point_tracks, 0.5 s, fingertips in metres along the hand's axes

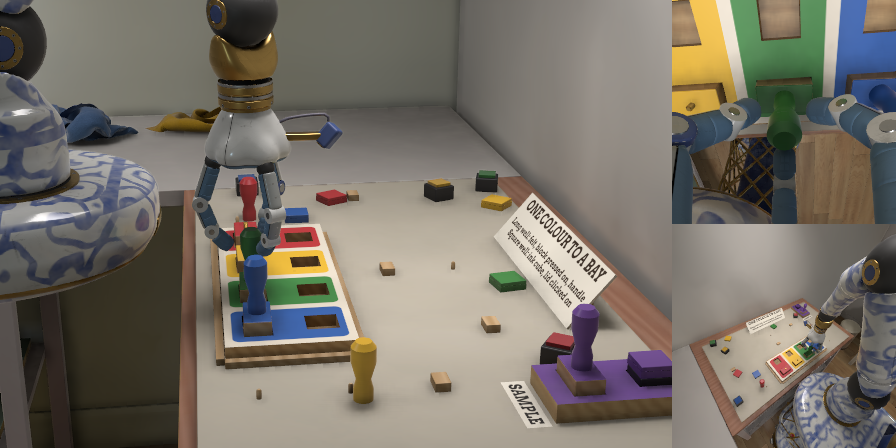R -95 14 1179, 1 94 34, -45 31 -84, 38, tips 0 -27 147, 24 13 146, -24 14 147. Base. Camera 507, 0 -94 -33
0: (246.2, 131.7, 1.139)
1: (263.6, 227.6, 1.203)
2: (236.7, 244.0, 1.154)
3 thumb: (0.000, -0.027, 0.147)
4 index: (0.024, 0.013, 0.146)
5 middle: (-0.024, 0.014, 0.147)
base: (0.000, 0.000, 0.000)

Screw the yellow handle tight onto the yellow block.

0: (244.1, 92.0, 1.124)
1: (262.3, 190.9, 1.190)
2: (234.2, 206.5, 1.139)
3 thumb: (0.000, -0.028, 0.147)
4 index: (0.024, 0.014, 0.147)
5 middle: (-0.025, 0.014, 0.147)
